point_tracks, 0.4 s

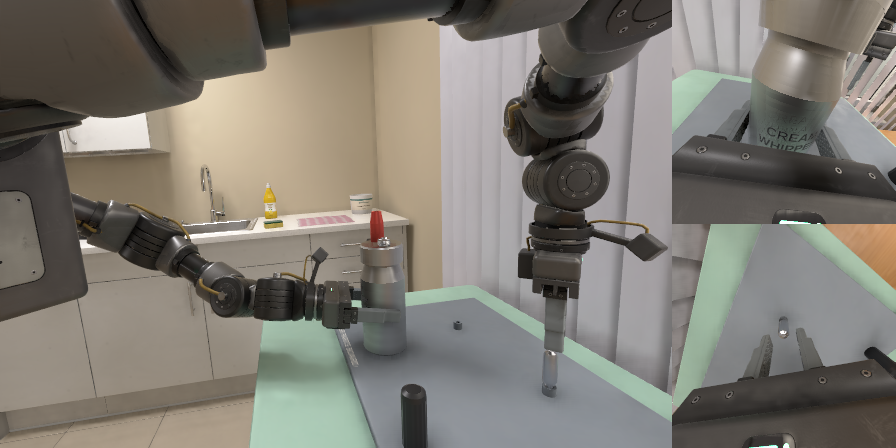R 297 150 449, 6 99 15, -59 16 -79, 34. L 97 150 609, 100 6 3, 2 15 -99, 79. Base. Camera 339, -6 -99 -16
0: (558.0, 246.9, 0.431)
1: (555.5, 325.3, 0.470)
2: (552.7, 342.0, 0.427)
10: (322.5, 300.8, 0.606)
11: (392.8, 316.0, 0.560)
12: (383.2, 294.5, 0.658)
base: (0.000, 0.000, 0.000)

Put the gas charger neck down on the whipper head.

0: (555.1, 258.0, 0.436)
1: (552.9, 334.6, 0.475)
2: (549.9, 352.1, 0.433)
10: (322.7, 301.1, 0.606)
11: (392.5, 314.8, 0.565)
12: (383.8, 295.5, 0.653)
